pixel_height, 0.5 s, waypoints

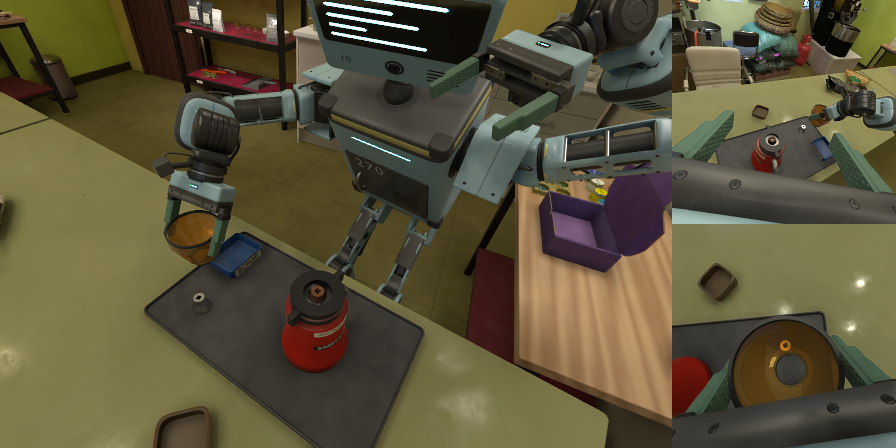R -245 450 428, -23 84 -50, -91 0 41, 98. L 176 143 390, -83 42 -36, -41 -2 91, 110. Base. Camera 633, 5 67 74, 100 -7 0

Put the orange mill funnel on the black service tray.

R161245115497522501498 B500500500
